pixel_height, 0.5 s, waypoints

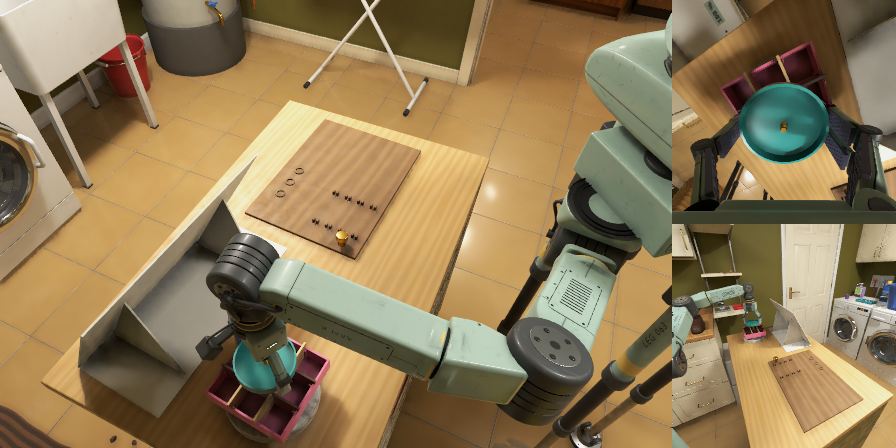R -108 724 333, 0 100 0, -58 0 82, 99. Base. Camera 861, 0 76 65, 100 0 0

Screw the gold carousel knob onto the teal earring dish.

R264358140500500500515 B500500500
